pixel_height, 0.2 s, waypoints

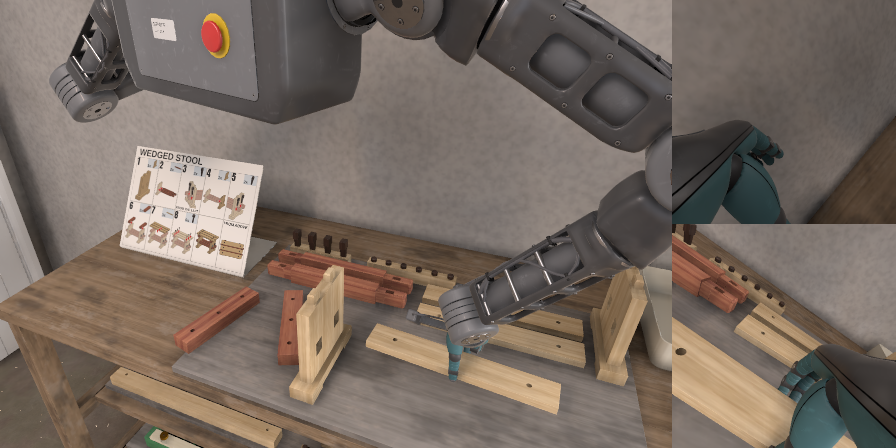R 230 640 624, 1 100 0, 45 0 89, 53, tips 15 9 125, 24 77 126, 6 77 126, -11 43 55. L -155 288 1192, 0 100 0, -63 0 -78, 96, tips 15 12 123, 21 -106 124, 4 -106 125, -13 -107 122. Base. Camera 721, 0 49 87, 100 0 0

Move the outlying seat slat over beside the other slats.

R460352079500497501485t501521498i499490499m500490498r500500500 L275096433 B500500500
